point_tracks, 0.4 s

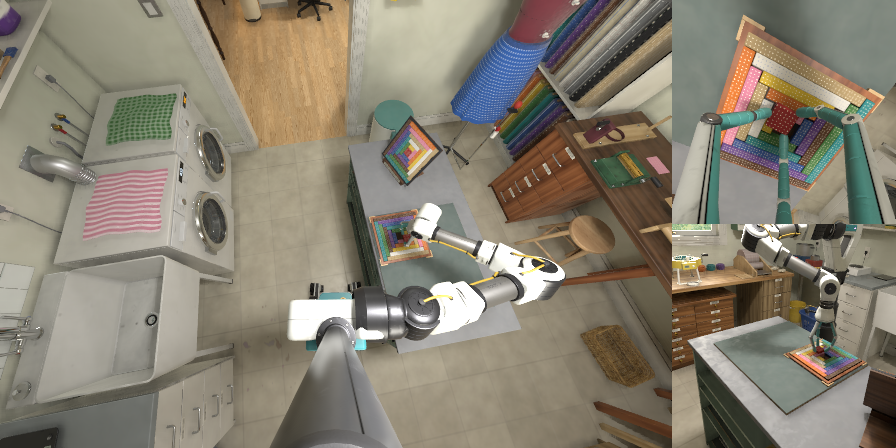R 364 71 1148, 0 36 93, -99 11 -4, 43, tips 0 -28 199, 24 14 199, -24 14 199. Base. Camera 1165, -1 -36 -93
0: (413.5, 229.0, 1.036)
1: (412.0, 236.2, 1.149)
2: (399.9, 237.5, 1.147)
3: (0.000, -0.028, 0.199)
4: (0.024, 0.014, 0.199)
5: (-0.024, 0.014, 0.199)
base: (0.000, 0.000, 0.000)

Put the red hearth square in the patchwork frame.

0: (406.5, 224.8, 1.056)
1: (404.2, 232.1, 1.170)
2: (395.3, 233.6, 1.167)
3: (0.000, -0.023, 0.199)
4: (0.016, 0.011, 0.197)
5: (-0.016, 0.010, 0.197)
